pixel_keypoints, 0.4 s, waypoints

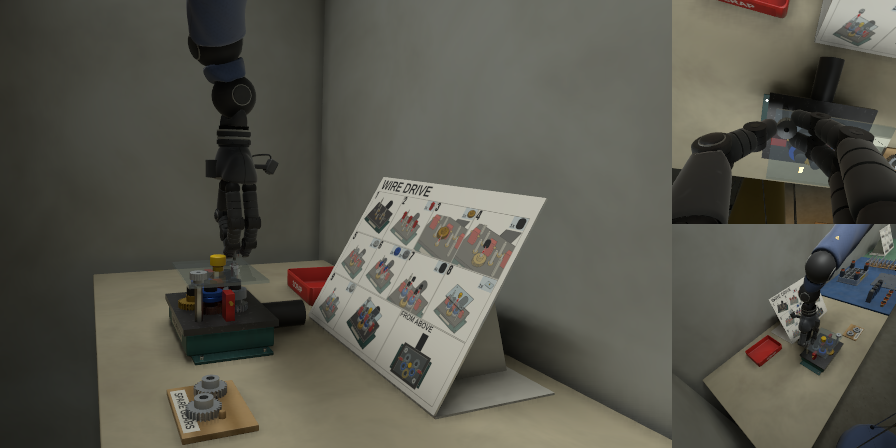R -185 37 1009, -3 99 14, 50 13 -86, 14, tips 0 -19 176, 15 18 177, -15 18 177. Camera 323, 3 -99 -14

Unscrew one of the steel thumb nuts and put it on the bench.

R399420500396518495400520506t500510496i500492497m500493498
